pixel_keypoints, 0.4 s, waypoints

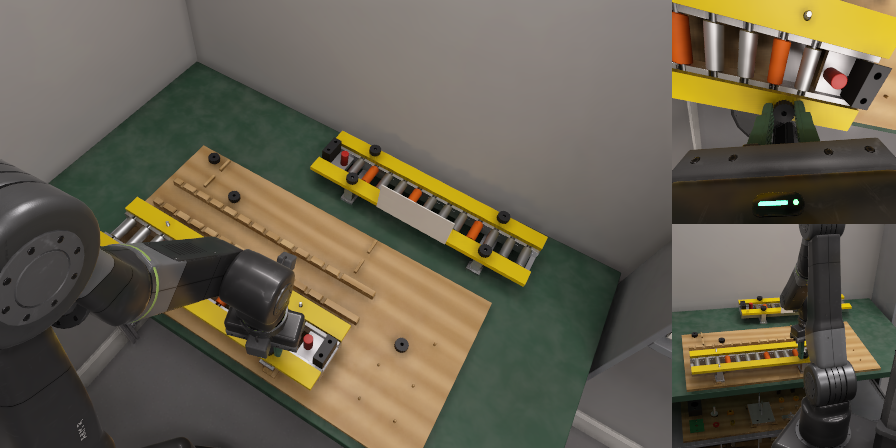R -112 203 837, -6 54 84, 97 23 -8, 24. Base. Camera 905, 6 -54 -84

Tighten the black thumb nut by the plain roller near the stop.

R428639499414673500449687499 B500500500
